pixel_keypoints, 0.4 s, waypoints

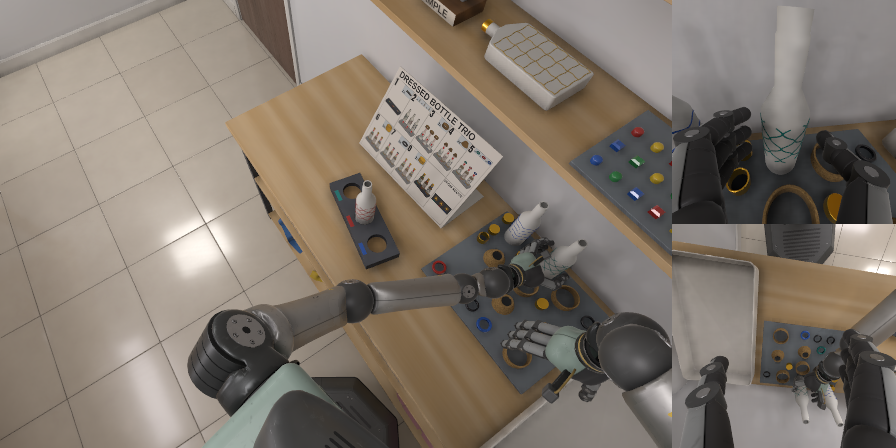R 387 254 721, 2 43 90, -71 -63 32, 126, tips 0 -75 145, 23 74 147, 0 74 147, -23 74 147. L 594 104 1086, 88 -18 44, 37 84 -40, 75, tips 0 47 145, 23 -46 147, 0 -46 147, -23 -46 147. Base. Camera 1155, -3 -43 -90

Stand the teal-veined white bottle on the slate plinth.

R745693499747752499676664499 L691567508728569512712535504t500488500i500512500m500512500r500512500 B500500500
